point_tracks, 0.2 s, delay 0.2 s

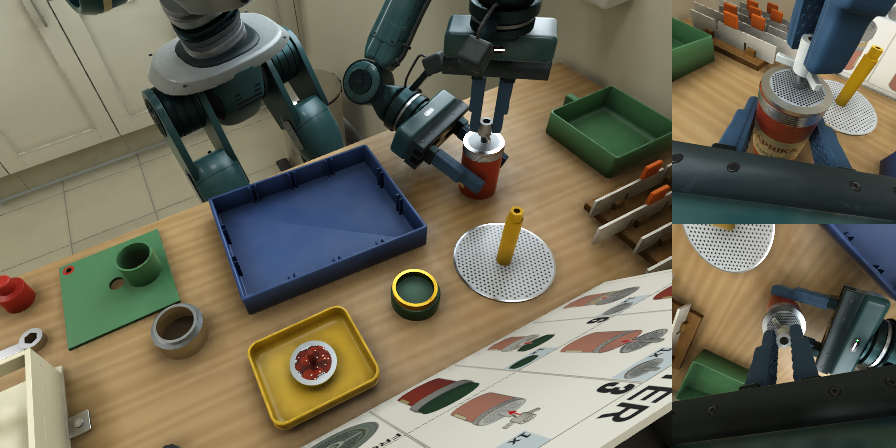R 185 -128 594, 10 66 74, -95 -15 27, 15. L 201 -73 650, 74 63 -24, -66 61 -44, 50. Camera 496, -10 -66 -75
0: (500.4, 24.8, 0.505)
1: (500.6, 120.3, 0.589)
2: (471.2, 117.7, 0.599)
10: (415.3, 117.6, 0.679)
11: (470.9, 184.0, 0.635)
12: (498.3, 154.7, 0.666)

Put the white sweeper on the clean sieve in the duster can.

0: (498.1, 38.2, 0.516)
1: (495.2, 129.8, 0.601)
2: (473.2, 127.7, 0.608)
10: (415.3, 117.6, 0.679)
11: (473.3, 181.2, 0.638)
12: (496.0, 157.1, 0.663)
